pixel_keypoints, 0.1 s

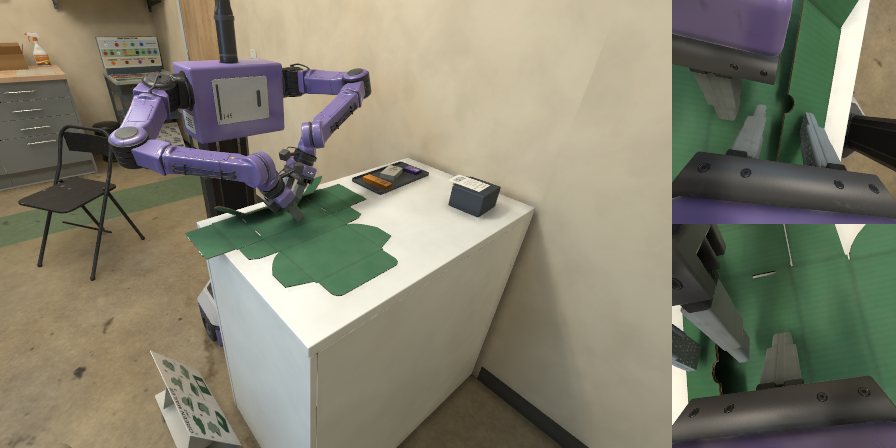R -112 -26 1032, 42 54 73, 63 41 -66, 0. L -146 -76 1070, -39 89 25, -63 -45 63, 44. Base. Camera 1442, 4 -85 -52

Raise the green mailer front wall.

R441454501459487504464492499 L467419506449468503459478508 B500500500
